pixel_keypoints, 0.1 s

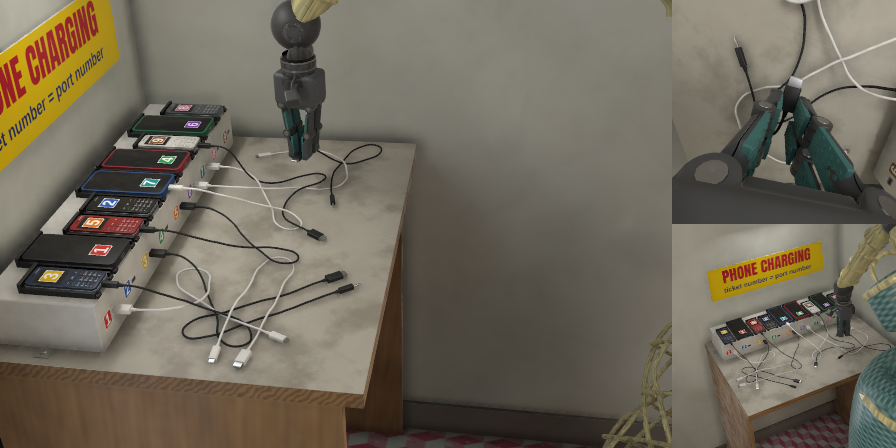R -60 -147 1611, 4 85 52, -90 -19 38, 15. Base. Camera 802, -4 -85 -52

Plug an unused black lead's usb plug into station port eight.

R449277509457369509449364508 B500500500
